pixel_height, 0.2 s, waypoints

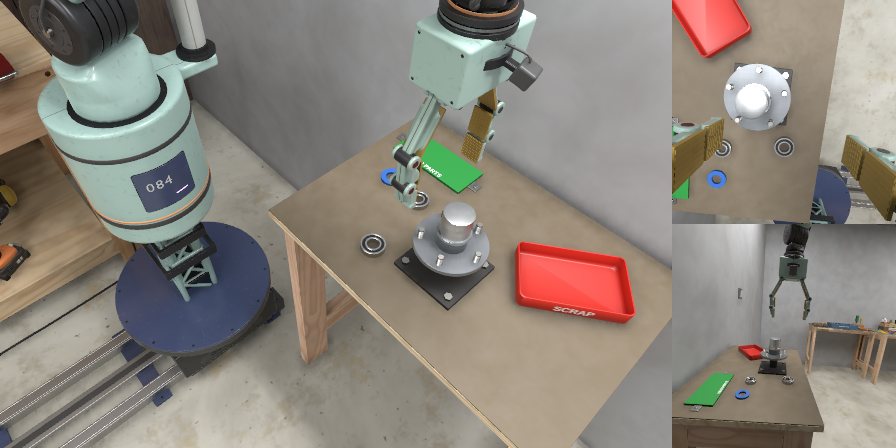R 154 520 515, -1 100 -1, -76 -1 -65, 135. Base. Camera 805, 0 78 63, 100 0 0

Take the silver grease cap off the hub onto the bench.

R464166285501500499463 B500500500
